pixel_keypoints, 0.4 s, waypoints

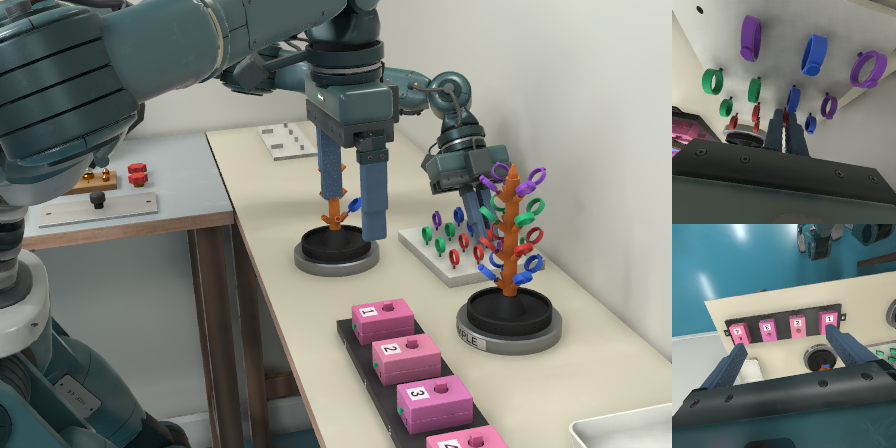R 15 -18 821, 5 93 37, -31 -34 89, 110. L 212 14 1227, 22 96 -18, 95 -17 27, 6. Base. Camera 515, -5 -93 -37

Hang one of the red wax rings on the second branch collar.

L627392499654509499642513500 B500500500
